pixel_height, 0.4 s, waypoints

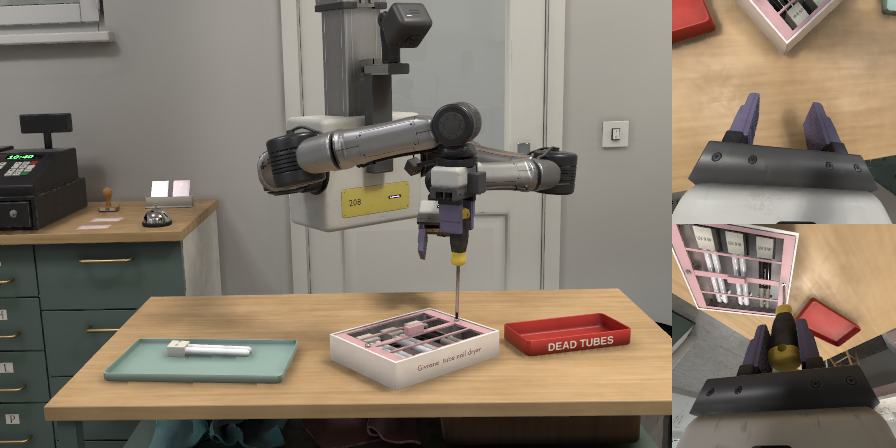R 201 276 1353, 0 100 0, 59 0 80, 31. L 194 370 1553, -19 76 -62, -96 -1 28, 56. Base. Camera 496, -1 19 98, 100 3 0

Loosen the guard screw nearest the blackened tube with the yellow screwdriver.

R456221225500512500490 L438250126500499500500 B500500500
